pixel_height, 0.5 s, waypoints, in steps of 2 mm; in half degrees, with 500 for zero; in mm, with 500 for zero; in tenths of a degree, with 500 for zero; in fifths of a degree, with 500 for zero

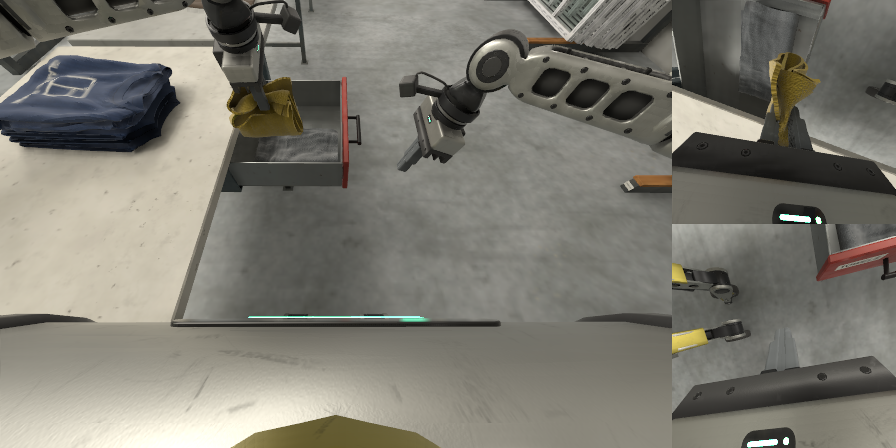R 144 359 332, -34 94 0, 1 0 100, 0. L -150 289 445, 0 97 24, 3 24 -97, 13. Base. Head 0 62. Camera 1230, 0 88 47, 100 0 0

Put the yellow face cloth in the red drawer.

R403163436500500500500 L263098470500500500494 B620500500
